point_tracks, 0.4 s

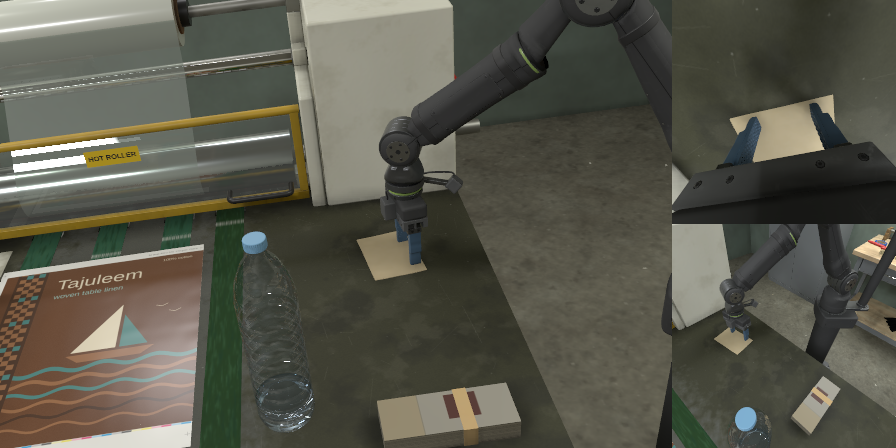R 138 43 1454, 10 83 54, 23 51 -83, 70. Camera 852, -10 -83 -54
0: (404.2, 191.4, 1.389)
1: (400.4, 233.1, 1.491)
2: (415.0, 258.3, 1.417)

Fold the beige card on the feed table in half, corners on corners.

0: (401.0, 167.6, 1.361)
1: (395.9, 209.1, 1.472)
2: (413.8, 239.2, 1.381)
